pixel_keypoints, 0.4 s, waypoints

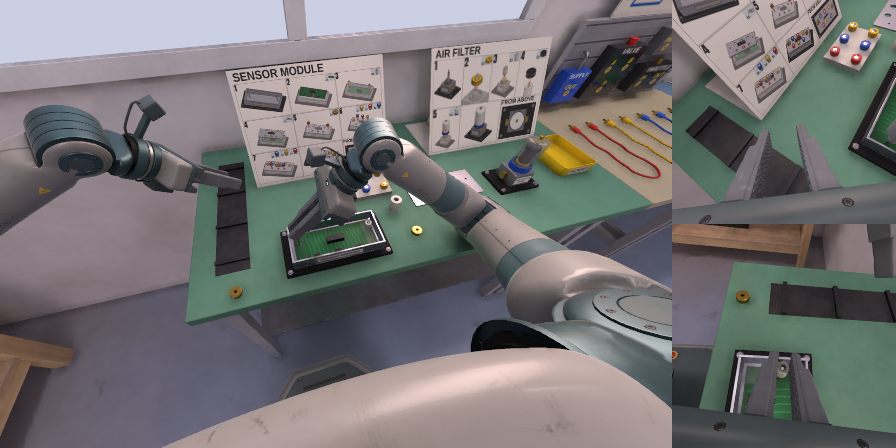R -92 14 546, -62 56 55, -17 -78 60, 15. L -245 -101 554, 37 1 93, 83 45 -34, 34. Camera 1372, 0 -60 -80

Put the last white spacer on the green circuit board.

R489471535459522542459512525 L339415499400440498384426499
